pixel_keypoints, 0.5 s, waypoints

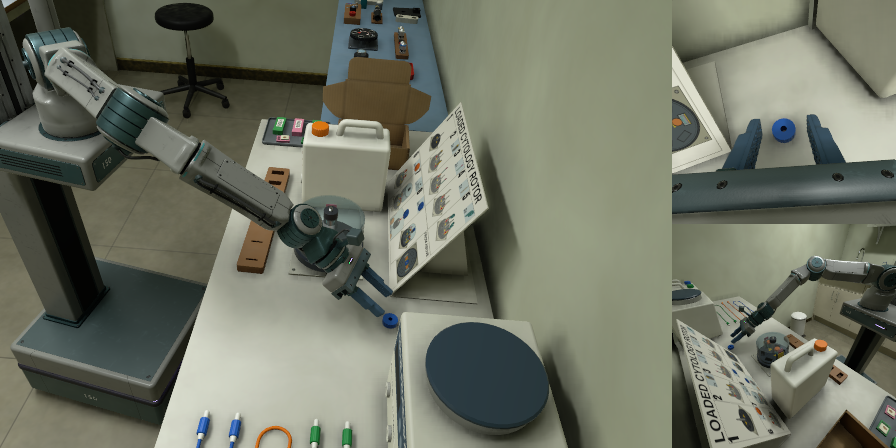R 91 153 1051, 72 67 19, -36 59 -72, 46. Base. Camera 857, 6 -76 -65

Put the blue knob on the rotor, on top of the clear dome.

R510582526557621524547656525 B500500500
